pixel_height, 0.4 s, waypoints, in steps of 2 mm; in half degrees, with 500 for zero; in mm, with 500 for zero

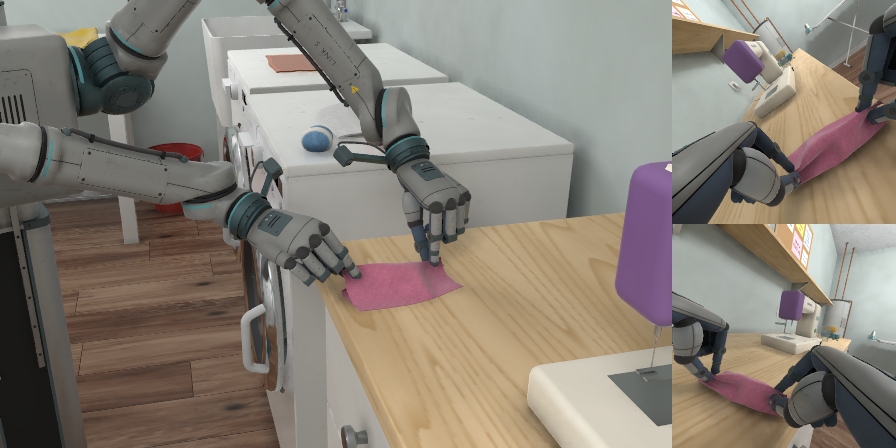R 10 439 880, 66 75 1, 47 -40 -79, 0, tips 21 42 122, 22 56 121, 6 28 81, -8 26 73, -17 29 64. L 133 442 942, 11 98 -17, -50 20 84, 0, tips 21 -39 123, 21 -54 121, 5 -28 81, -8 -26 73, -17 -29 64. Camera 1269, 0 38 92, 100 1 0

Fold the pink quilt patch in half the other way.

R345276413502500501500t500502499i500497499m500500500r500500500l500500500 L432257412t500500500i500501500m500500500r500500500l500500501
